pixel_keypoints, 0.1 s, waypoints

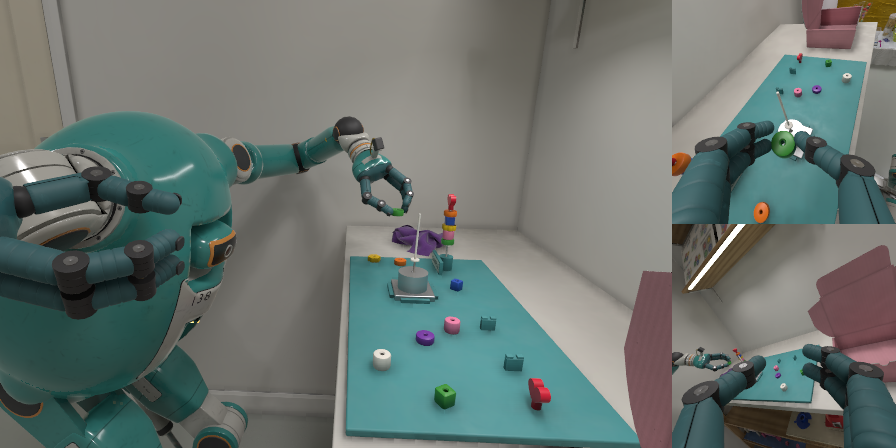R -128 2 276, 92 -2 39, 31 64 -70, 39, tips 0 -29 145, 12 28 146, -12 28 146. L 126 -37 811, 41 78 -47, -91 30 -30, 22, tips 0 20 145, 12 -19 145, -12 -20 146. Base. Camera 362, 2 -96 -27

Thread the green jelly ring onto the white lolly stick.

R121510499323464505322550493t500500500i500500500m500500500 L536397467556461465571454464t500498499i500499500m500503499 B500500500
